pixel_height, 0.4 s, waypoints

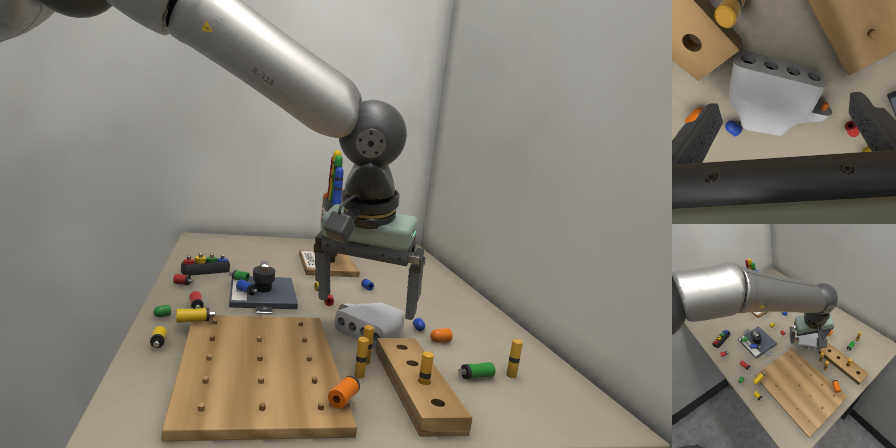R 63 229 636, 9 97 24, -94 0 35, 110. Base. Camera 281, 2 20 98, 100 -10 0

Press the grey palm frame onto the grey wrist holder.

R365323014 B500500500
